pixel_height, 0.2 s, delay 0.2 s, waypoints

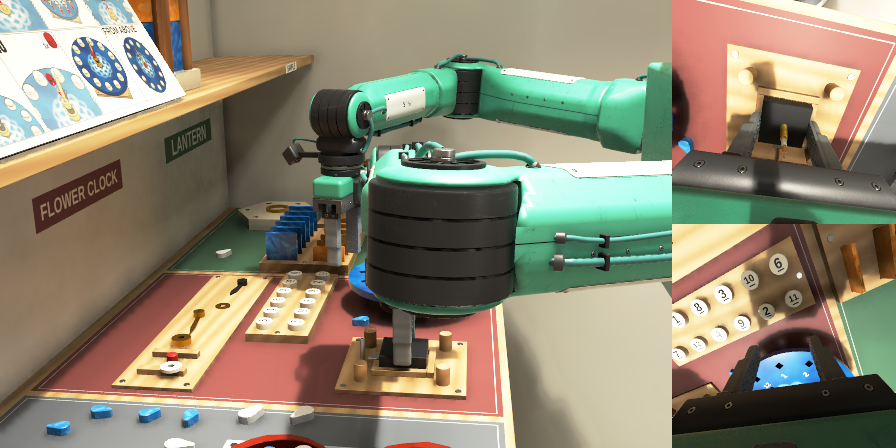R 3 366 1174, 0 100 -1, 42 1 91, 60. L 73 403 910, 0 100 0, -16 0 -99, 55. Base. Camera 435, -1 26 96, 100 3 0

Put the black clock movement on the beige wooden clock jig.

R343250070 L404346029500500500490 B500500500
